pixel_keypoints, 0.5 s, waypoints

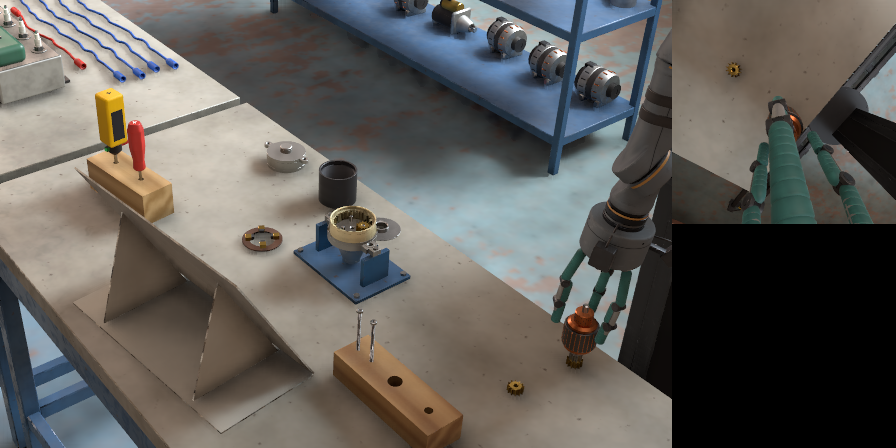R 399 152 1639, -16 80 58, -47 -58 67, 72. Base. Camera 1953, 2 -82 -57

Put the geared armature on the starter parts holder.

R767565506761679505726623505
